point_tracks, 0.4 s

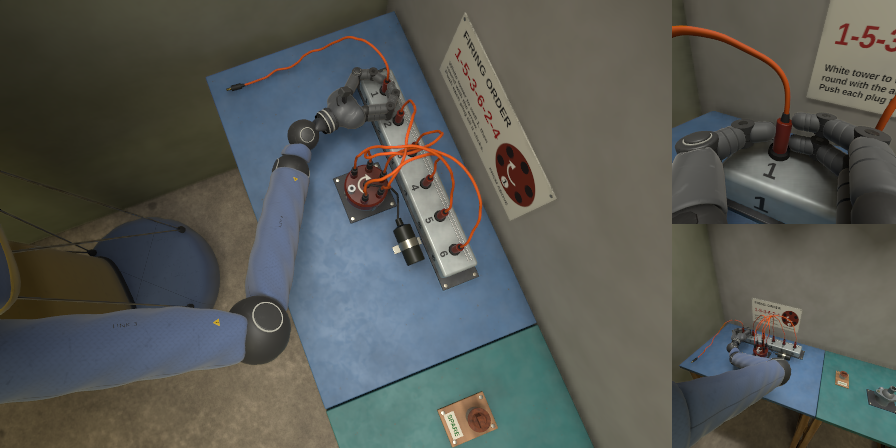R 135 -359 1113, 81 -55 20, 58 78 -24, 16, tips 0 -21 158, 15 18 159, -15 17 160. Base. Camera 1121, 0 -18 -98
0: (349.9, 105.4, 1.089)
1: (383.6, 77.2, 1.117)
2: (392.2, 87.1, 1.108)
3: (0.000, -0.021, 0.158)
4: (0.015, 0.018, 0.159)
5: (-0.015, 0.017, 0.160)
base: (0.000, 0.000, 0.000)

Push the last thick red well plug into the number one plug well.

0: (349.8, 105.7, 1.091)
1: (381.8, 75.6, 1.120)
2: (393.6, 89.2, 1.109)
3: (0.000, -0.026, 0.158)
4: (0.015, 0.026, 0.160)
5: (-0.015, 0.025, 0.160)
